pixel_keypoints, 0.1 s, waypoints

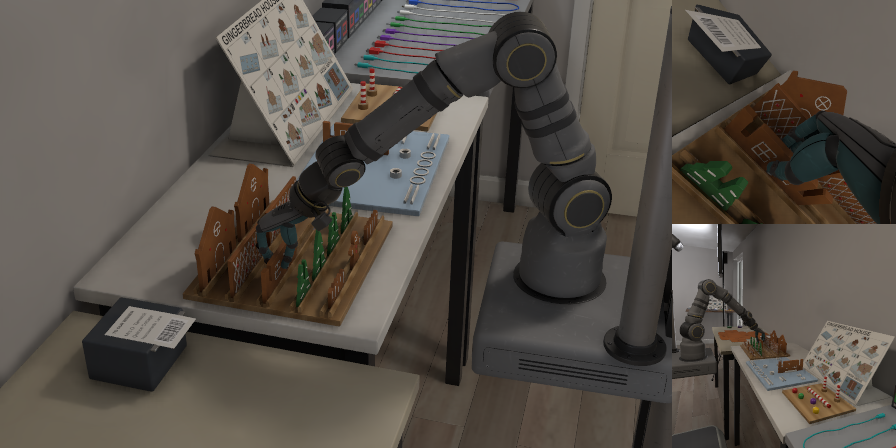R -94 61 1562, 2 86 51, -96 -12 24, 5, tips 13 29 105, 18 47 106, 4 47 106. Base. Camera 1734, -2 -86 -51

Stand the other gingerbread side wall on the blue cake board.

R438456499447553500435551499t501508497i499496498m500499499 B500500500
